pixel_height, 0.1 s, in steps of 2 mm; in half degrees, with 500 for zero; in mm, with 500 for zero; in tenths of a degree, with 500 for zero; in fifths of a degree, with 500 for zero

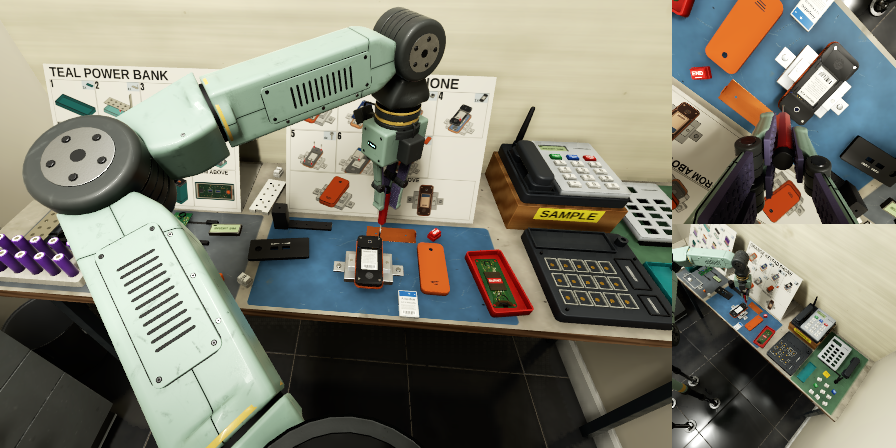R 86 375 438, 0 100 0, -81 0 -58, 13. Base. Head 4 45. Camera 1320, 0 71 70, 100 0 0

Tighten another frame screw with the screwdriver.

R383198471500557500487 B500500500
